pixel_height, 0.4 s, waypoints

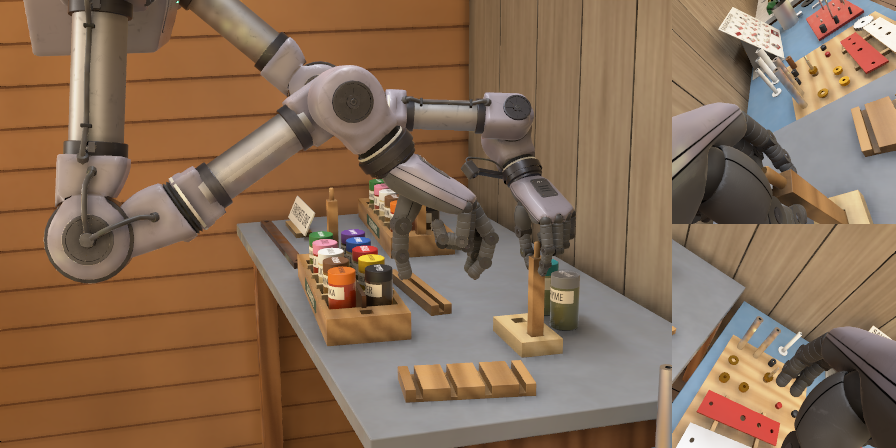R 110 319 1076, 0 100 0, 100 0 9, 63, tips 14 8 124, 24 85 125, 5 85 126, -11 40 66, -27 38 59. L 311 444 1496, 1 100 -3, -46 3 89, 11, tips 15 -28 124, 22 -65 125, 5 -43 74, -11 -40 66, -27 -38 59. Base. Camera 588, -1 24 97, 100 3 0

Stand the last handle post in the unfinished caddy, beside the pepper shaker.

R438265268500500500501t500500500i500500500m500500500r500500500l500500500 L538264142500500500492t500495500i500505500m500500499r500500500l500499500 B500500500
